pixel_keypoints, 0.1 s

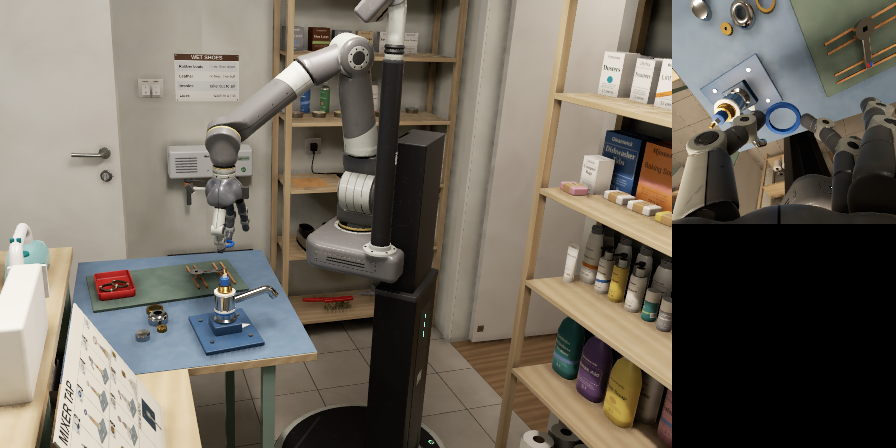R -298 41 1720, -5 94 34, 12 -34 93, 46, tips 0 -37 176, 30 106 171, 0 32 178, -30 105 171. Base. Camera 834, 5 -94 -33

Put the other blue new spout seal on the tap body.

R388465468388536471389525464t500504499i500500499m500494498r500500500 B500500500
